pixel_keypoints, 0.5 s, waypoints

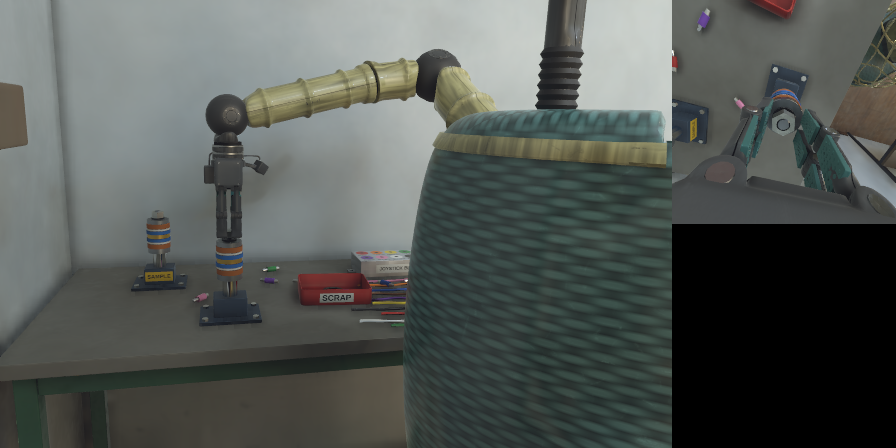R -227 6 1105, -3 98 20, 22 20 -96, 40. Base. Camera 433, 3 -98 -20

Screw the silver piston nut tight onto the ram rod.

R392419501381500483405504519
